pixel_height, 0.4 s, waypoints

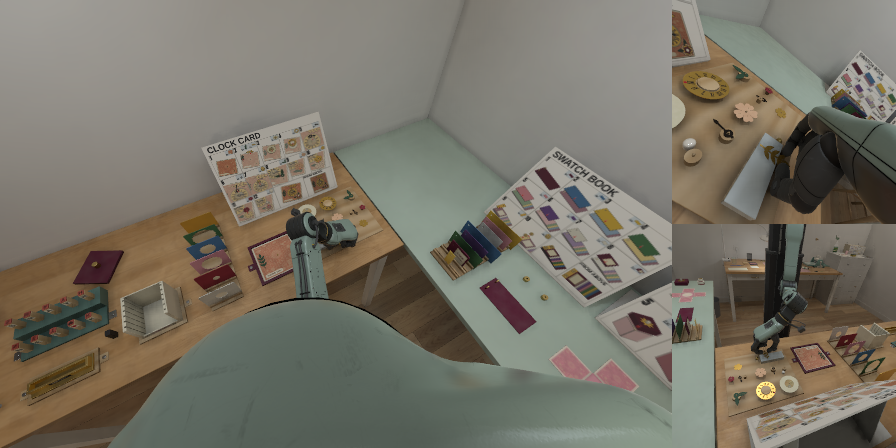R 17 814 464, 3 100 2, 88 -4 48, 5, tips 22 37 129, 24 71 130, 8 52 80, -14 50 71. Base. Camera 832, 0 83 56, 100 0 0

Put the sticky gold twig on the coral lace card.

R340241027500499500495t501504498i501497499m500500500r500500499 B501500500
